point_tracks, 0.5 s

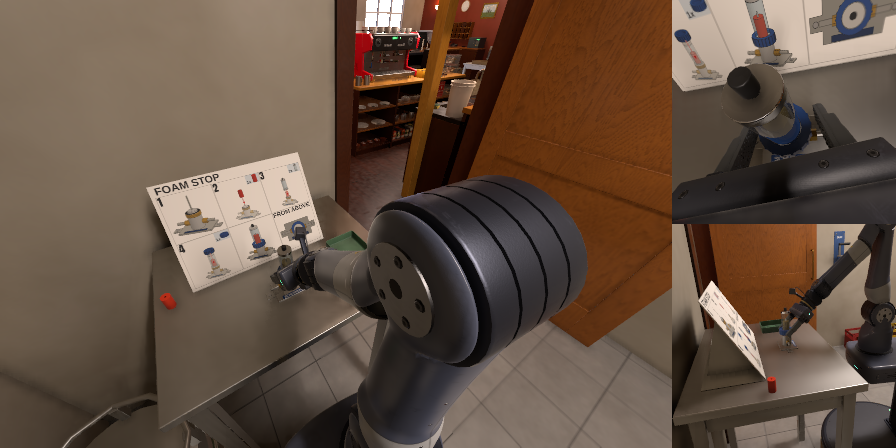R -132 126 663, -50 18 85, 74 -41 53, 70. Camera 580, 0 -78 -63
0: (303.7, 268.7, 0.561)
1: (271.8, 278.3, 0.639)
2: (300.0, 261.3, 0.686)

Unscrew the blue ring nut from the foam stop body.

0: (267.6, 275.2, 0.546)
1: (272.2, 265.8, 0.672)
2: (303.2, 271.8, 0.655)
